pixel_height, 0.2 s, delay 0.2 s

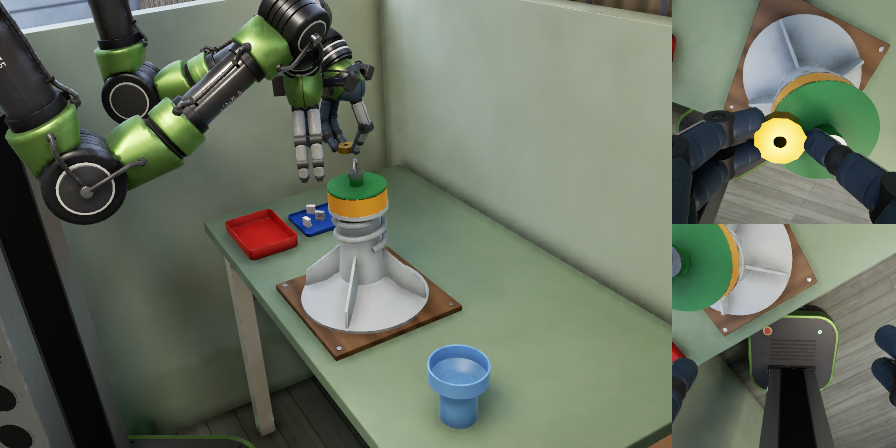R -72 401 983, 0 100 0, 4 0 -100, 116, tips 0 -67 145, 12 66 147, -12 66 147. L -17 447 1135, 0 100 -1, 72 0 -70, 25, tips 0 21 145, 12 -21 146, -12 -21 146. Base. Camera 759, -4 47 88, 100 8 0

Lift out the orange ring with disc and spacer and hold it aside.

R327157333500479500501t500500500i500501500m500501500 L337174218501484500486t500489496i500509498m500510497 B500500500
